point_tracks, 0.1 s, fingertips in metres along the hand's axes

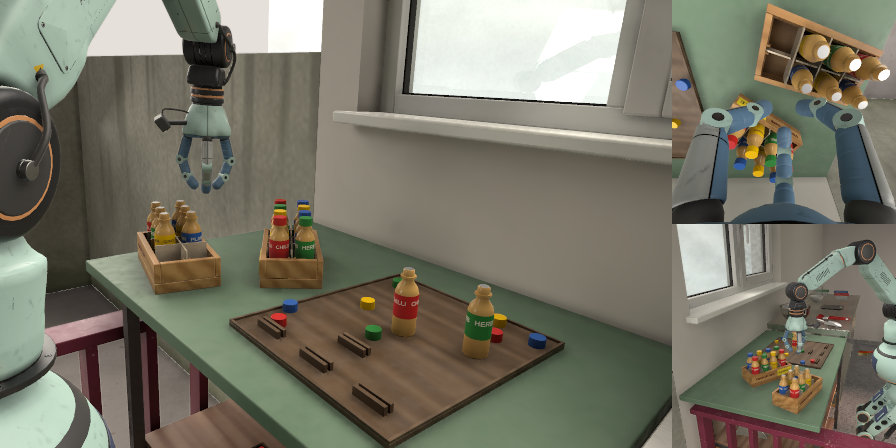R -251 -79 970, -9 96 27, -27 -29 92, 31, tips 0 -23 147, 20 12 147, -20 12 146. Base. Camera 382, 6 -96 -26
0: (205.9, 119.0, 0.937)
1: (205.1, 185.0, 0.946)
2: (204.4, 179.4, 0.993)
3 thumb: (0.000, -0.023, 0.147)
4 index: (0.020, 0.012, 0.147)
5 middle: (-0.020, 0.012, 0.146)
base: (0.000, 0.000, 0.000)

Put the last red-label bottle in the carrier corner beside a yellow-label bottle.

0: (227.7, 116.8, 0.911)
1: (226.7, 184.7, 0.920)
2: (225.1, 179.1, 0.967)
